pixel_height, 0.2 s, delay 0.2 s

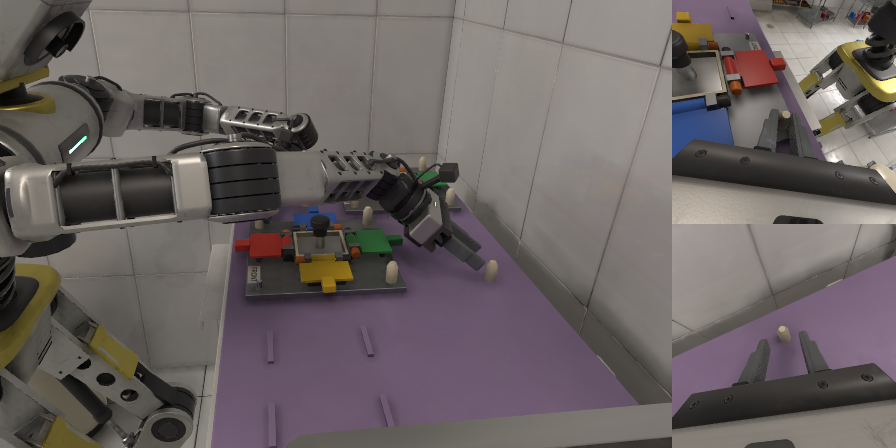R 237 403 719, 80 59 -10, -13 0 -99, 42. L -130 414 869, -32 56 -76, -93 -2 37, 17. Base. Camera 461, 1 44 90, 100 -3 0

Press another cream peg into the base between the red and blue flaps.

R483262042500500500490 L260213048502502498483 B500500500
